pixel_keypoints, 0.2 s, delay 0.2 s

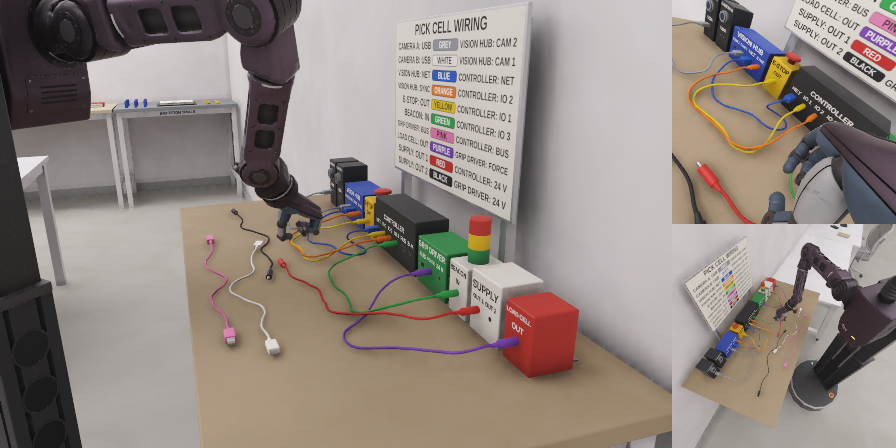R -74 29 1044, -12 87 48, 81 -20 55, 12, tips 15 22 91, 15 57 92, 5 37 62, -8 33 55, -18 33 50. Base. Camera 417, -2 -95 -30

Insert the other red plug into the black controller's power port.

R453459523439533542457528537t500500500m500500500r500500500l500500499 B500500500
